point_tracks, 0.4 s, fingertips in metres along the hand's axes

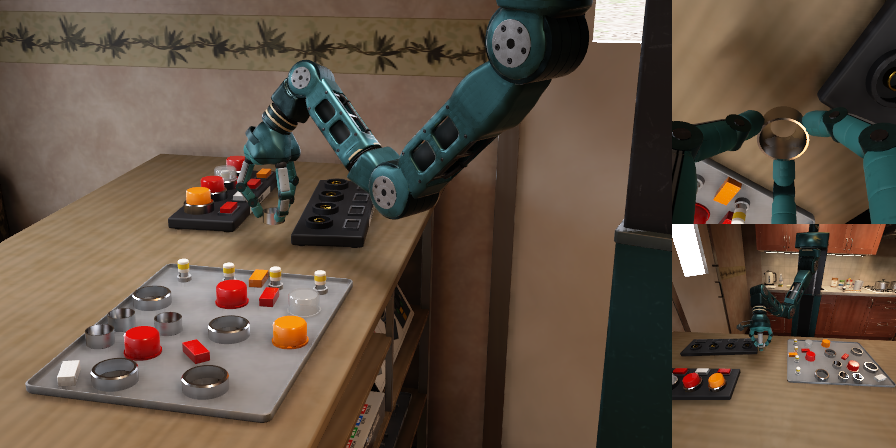R -111 -25 1629, 1 95 31, 100 2 -9, 34, tips 0 -26 152, 22 12 152, -22 12 152. Base. Camera 1405, -1 -95 -31
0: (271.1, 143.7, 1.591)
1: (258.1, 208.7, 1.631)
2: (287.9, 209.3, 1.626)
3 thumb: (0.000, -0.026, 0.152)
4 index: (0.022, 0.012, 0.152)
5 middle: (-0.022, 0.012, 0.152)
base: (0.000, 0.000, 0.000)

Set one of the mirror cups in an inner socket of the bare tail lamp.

0: (280.6, 129.1, 1.613)
1: (271.7, 193.4, 1.654)
2: (292.8, 194.3, 1.648)
3 thumb: (0.000, -0.015, 0.148)
4 index: (0.009, 0.003, 0.145)
5 middle: (-0.009, 0.004, 0.145)
